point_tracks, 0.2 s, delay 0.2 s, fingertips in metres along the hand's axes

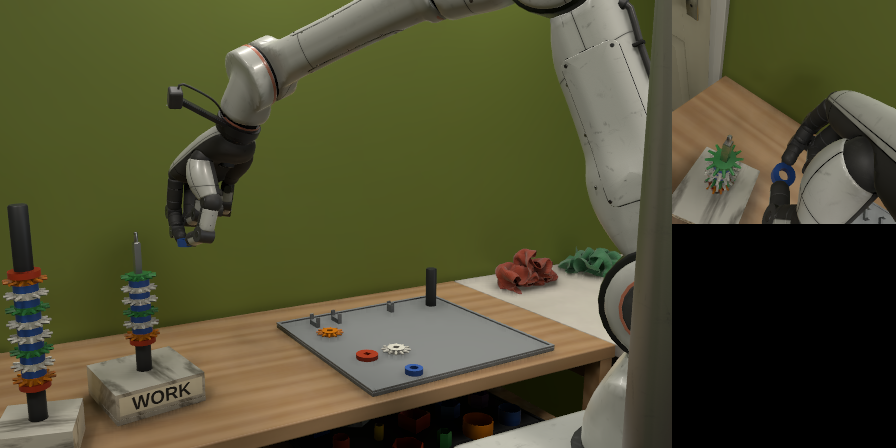R -228 34 1022, -12 99 2, -57 -9 82, 12, tips 24 41 154, 25 86 157, 9 62 94, -14 59 84, -30 58 76. Base. Camera 448, -1 -98 -19
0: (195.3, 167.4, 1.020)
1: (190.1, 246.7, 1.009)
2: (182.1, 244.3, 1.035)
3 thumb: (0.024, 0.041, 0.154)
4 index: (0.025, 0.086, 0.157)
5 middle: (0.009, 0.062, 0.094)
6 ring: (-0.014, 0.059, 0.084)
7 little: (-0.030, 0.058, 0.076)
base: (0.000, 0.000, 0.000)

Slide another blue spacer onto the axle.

0: (164.5, 145.1, 0.993)
1: (158.3, 225.8, 0.985)
2: (152.5, 224.9, 1.001)
3 thumb: (0.025, 0.046, 0.153)
4 index: (0.025, 0.083, 0.155)
6 ring: (-0.014, 0.060, 0.083)
7 little: (-0.030, 0.057, 0.077)
